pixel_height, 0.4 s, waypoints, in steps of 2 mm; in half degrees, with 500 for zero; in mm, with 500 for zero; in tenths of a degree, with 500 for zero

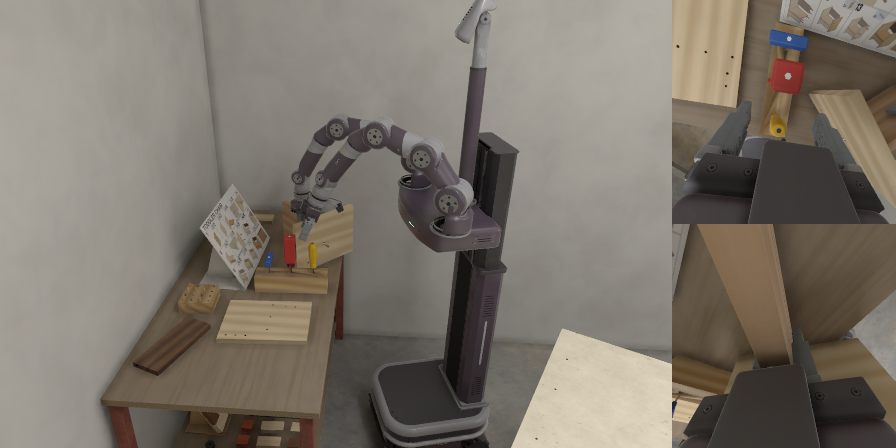R -135 1023 1997, 4 100 -5, 77 0 64, 22. L -117 900 1716, -38 92 4, 5 -2 100, 80. Base. Camera 1908, 0 45 89, 100 0 0

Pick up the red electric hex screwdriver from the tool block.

R304224444499500499478 L303231502498502501500 B500500500
